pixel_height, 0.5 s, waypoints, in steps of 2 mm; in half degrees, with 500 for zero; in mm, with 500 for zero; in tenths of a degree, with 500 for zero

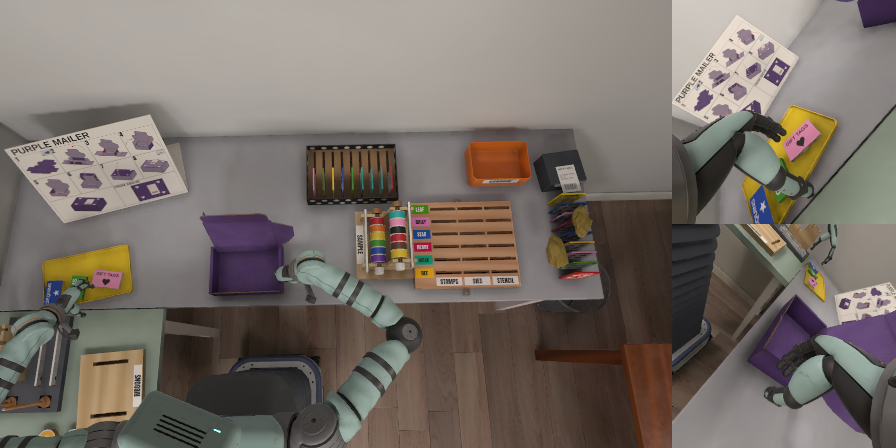R -141 1299 197, 15 99 -2, -98 15 13, 26, tips 13 20 104, 17 59 105, 3 58 105. L -744 1299 136, 0 100 0, -10 0 -100, 70, tips 12 2 104, 18 -80 105, 3 -80 106. Base. Camera 2206, -1 96 27, 100 1 0

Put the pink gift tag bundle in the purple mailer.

R291290454500500500501t500500500i500500501m500500500 L085299453t500500500i500500500m500500500 B533500499
